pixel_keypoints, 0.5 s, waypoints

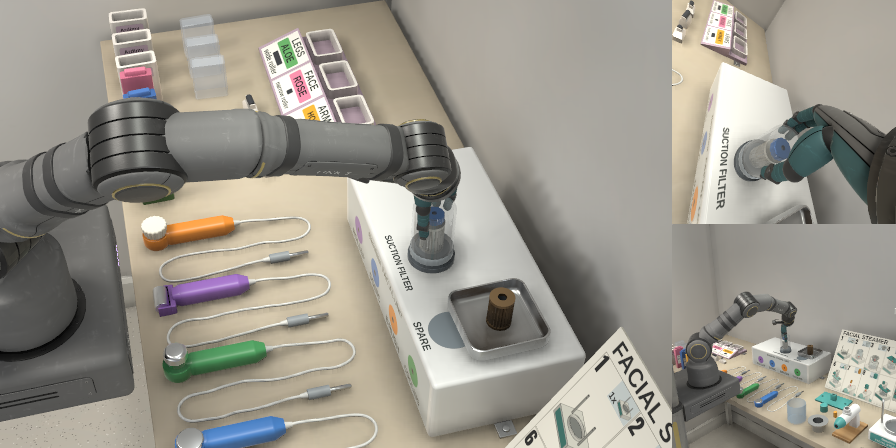R 127 -11 1279, 0 72 69, 44 -62 65, 49, tips 12 7 104, 19 69 105, 4 70 105. Base. Camera 960, -1 -72 -70

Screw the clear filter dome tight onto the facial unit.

R602382500575489517616486484t504529494i499482497m500490498 B500500500
